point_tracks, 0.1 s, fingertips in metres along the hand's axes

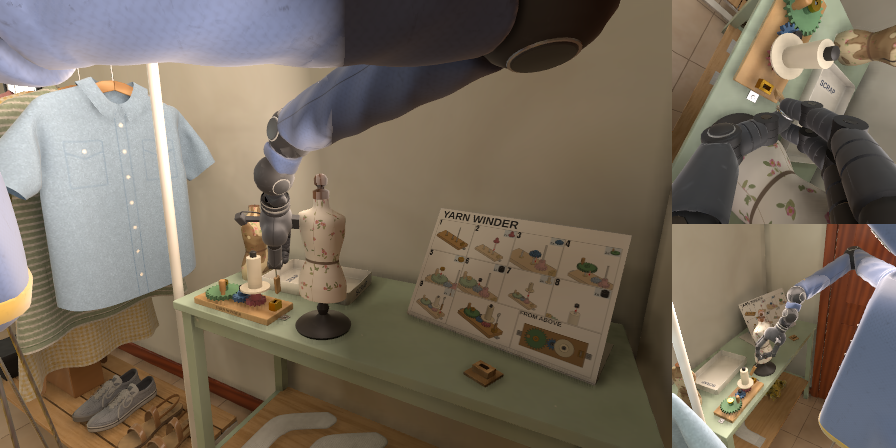R -140 85 902, -9 67 74, 1 -74 67, 0, tips 0 -3 175, 15 4 176, -15 6 177. Base. Camera 469, -1 -97 -24
0: (275.5, 224.9, 0.814)
1: (276.5, 261.5, 0.895)
2: (277.4, 254.8, 0.909)
3 thumb: (0.000, -0.003, 0.175)
4 index: (0.015, 0.004, 0.176)
5 middle: (-0.015, 0.006, 0.177)
base: (0.000, 0.000, 0.000)

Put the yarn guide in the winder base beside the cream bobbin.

0: (275.1, 225.3, 0.813)
1: (276.3, 261.6, 0.895)
2: (277.2, 254.8, 0.909)
3 thumb: (0.000, 0.007, 0.169)
4 index: (0.015, -0.001, 0.174)
5 middle: (-0.015, -0.003, 0.173)
